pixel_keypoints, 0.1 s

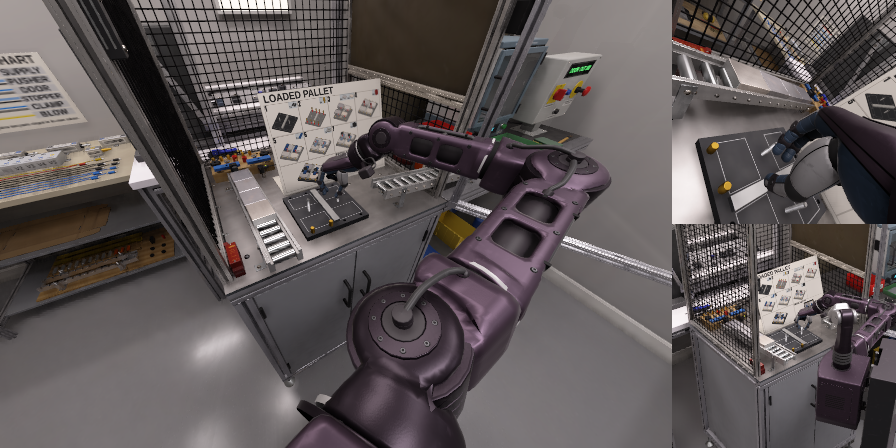R -12 -82 575, -12 68 72, -90 -39 21, 20, tips 13 23 104, 20 55 105, 6 56 105, -8 34 56, -18 33 50. Base. Head -60 43. Camera 450, 0 -73 -68

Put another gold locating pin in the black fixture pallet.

R501387495503456495486446498t500500500i500500500r500500500l499500499 B509496507
